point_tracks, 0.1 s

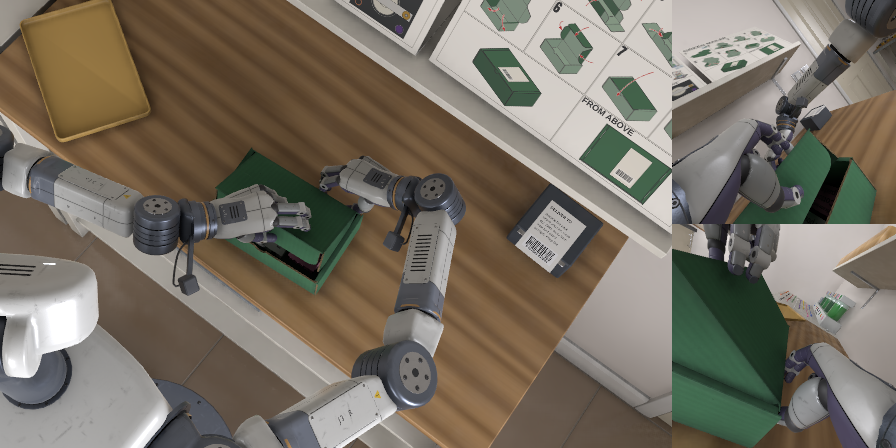R 3 -45 1594, -42 26 87, -74 -65 -17, 37, tips 15 21 125, 23 72 125, 7 73 125, -10 40 66, -21 39 59. L -81 9 1461, 53 16 83, -81 36 46, 53, tips 16 -13 124, 23 -80 125, 6 -81 125, -10 -40 66, -21 -39 59. Base. Camera 2385, 7 -34 -94
0: (366.9, 178.0, 1.490)
1: (348.1, 208.4, 1.598)
2: (324.9, 187.7, 1.589)
3: (0.015, 0.021, 0.125)
4: (0.023, 0.072, 0.125)
5: (0.007, 0.073, 0.125)
6: (-0.010, 0.040, 0.066)
7: (-0.021, 0.039, 0.059)
10: (240.3, 216.4, 1.361)
11: (268.5, 235.9, 1.477)
12: (303.3, 220.3, 1.444)
13: (0.016, -0.013, 0.124)
14: (0.023, -0.080, 0.125)
15: (0.006, -0.081, 0.125)
16: (-0.010, -0.040, 0.066)
17: (-0.021, -0.039, 0.059)
base: (0.000, 0.000, 0.000)

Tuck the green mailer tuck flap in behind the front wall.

0: (366.7, 178.0, 1.490)
1: (348.1, 208.6, 1.599)
2: (324.4, 187.6, 1.589)
3: (0.015, 0.020, 0.125)
4: (0.024, 0.074, 0.125)
10: (240.9, 215.5, 1.362)
11: (269.8, 234.4, 1.478)
12: (303.3, 219.3, 1.446)
13: (0.013, -0.015, 0.124)
16: (-0.010, -0.040, 0.067)
